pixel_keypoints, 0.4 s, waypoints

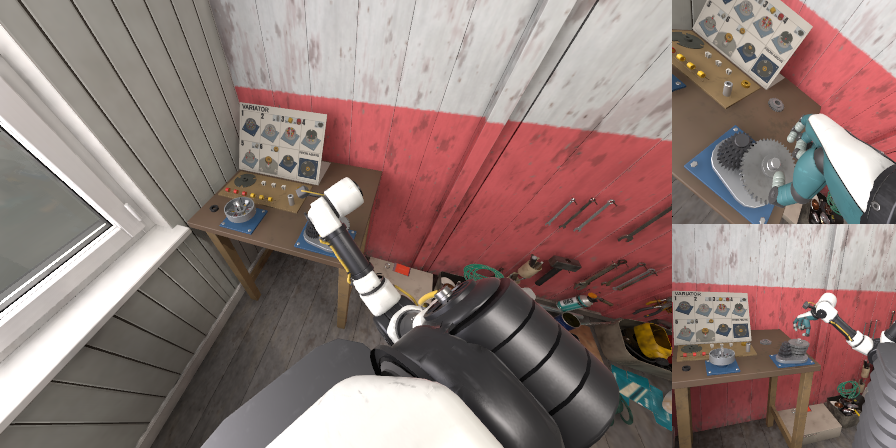R -8 -30 729, -12 60 79, 11 -79 61, 30, tips 16 15 107, 16 78 107, 6 43 74, -10 40 65, -21 39 59. Base. Head -36 48. Camera 1490, 1 -66 -75

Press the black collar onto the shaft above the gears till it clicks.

R501433470491482480497461483t500500500i500500500m500500500r500500501l500500500 B500500500
